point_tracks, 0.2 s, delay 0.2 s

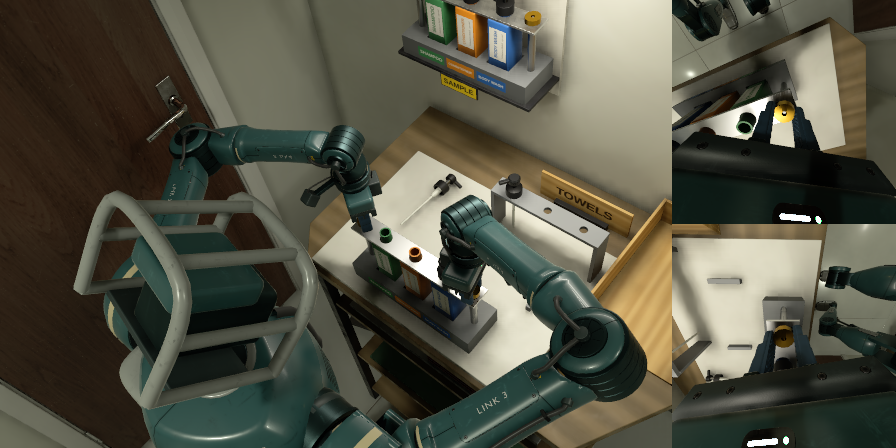R 234 114 1147, 20 57 80, -49 76 -43, 25. L 55 -10 1278, 20 56 80, -22 -77 60, 25. Base. Camera 1203, -20 -57 -80
0: (467.6, 251.6, 1.052)
1: (475.4, 278.3, 1.157)
2: (465.0, 299.4, 1.138)
10: (352.0, 179.7, 1.182)
11: (360.5, 209.1, 1.291)
12: (366.2, 227.2, 1.264)
base: (0.000, 0.000, 0.000)

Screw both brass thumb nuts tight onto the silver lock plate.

0: (468.2, 251.0, 1.051)
1: (478.5, 280.6, 1.152)
2: (463.1, 295.8, 1.141)
10: (352.2, 180.1, 1.181)
11: (363.6, 210.3, 1.288)
12: (362.3, 227.2, 1.266)
